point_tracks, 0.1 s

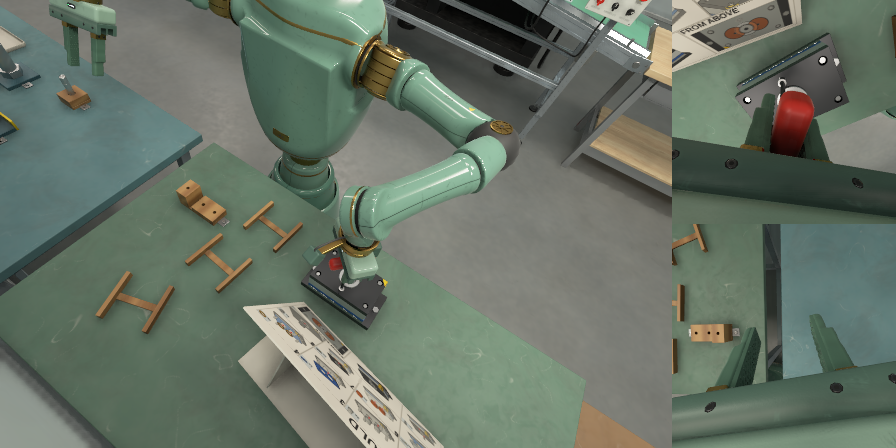R -527 -335 715, -31 82 48, -91 -40 10, 51. L 18 94 679, -14 54 83, -25 -83 49, 20. Base. Camera 798, 14 -54 -83
0: (81.8, -1.2, 0.658)
1: (98.7, 69.7, 0.711)
2: (70.6, 57.9, 0.719)
10: (355.8, 240.7, 0.579)
11: (341.6, 261.5, 0.689)
12: (346.7, 279.3, 0.670)
base: (0.000, 0.000, 0.000)

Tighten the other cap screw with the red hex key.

0: (81.7, -1.1, 0.658)
1: (98.7, 69.7, 0.712)
2: (70.6, 58.0, 0.719)
10: (357.0, 241.9, 0.578)
11: (341.5, 267.7, 0.681)
12: (348.5, 275.1, 0.674)
